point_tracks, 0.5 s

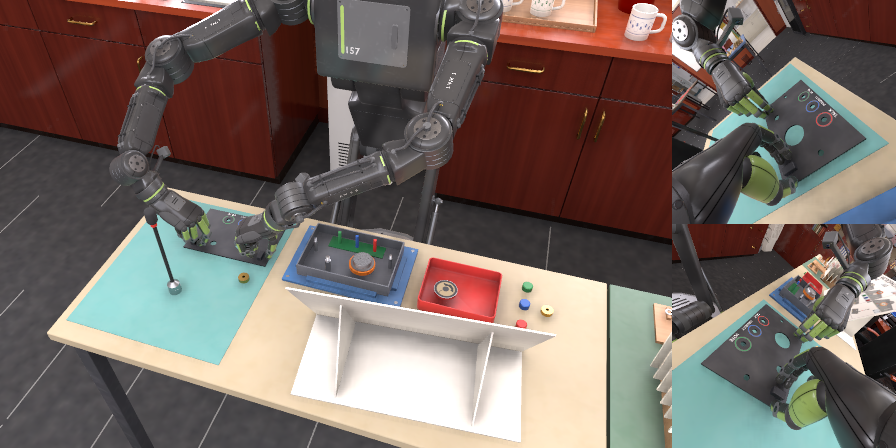R -336 30 1369, 2 72 70, 95 20 -24, 23, tips 15 28 124, 23 66 126, 6 66 125, -10 40 66, -22 39 60. L -173 65 1329, 2 72 69, 95 20 -24, 24, tips 15 -27 124, 24 -66 125, 6 -66 125, -10 -40 66, -21 -39 59. Base. Camera 1789, -2 -72 -69
0: (182.2, 197.8, 1.285)
1: (184.5, 233.9, 1.374)
2: (200.9, 237.7, 1.364)
3: (0.015, 0.028, 0.124)
4: (0.023, 0.066, 0.126)
5: (0.006, 0.066, 0.125)
6: (-0.010, 0.040, 0.066)
7: (-0.022, 0.039, 0.060)
10: (252.9, 212.8, 1.246)
11: (268.0, 253.3, 1.324)
12: (250.5, 249.2, 1.334)
13: (0.015, -0.027, 0.124)
14: (0.024, -0.066, 0.125)
15: (0.006, -0.066, 0.125)
16: (-0.010, -0.040, 0.066)
17: (-0.021, -0.039, 0.059)
base: (0.000, 0.000, 0.000)

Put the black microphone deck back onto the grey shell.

0: (182.4, 198.6, 1.286)
1: (186.7, 235.0, 1.374)
2: (199.0, 237.9, 1.366)
3: (0.015, 0.033, 0.124)
4: (0.023, 0.059, 0.125)
5: (0.006, 0.061, 0.125)
6: (-0.010, 0.041, 0.066)
7: (-0.021, 0.039, 0.060)
10: (252.9, 213.4, 1.247)
11: (266.0, 253.4, 1.326)
12: (252.5, 250.2, 1.334)
13: (0.015, -0.032, 0.124)
14: (0.024, -0.061, 0.125)
15: (0.006, -0.061, 0.125)
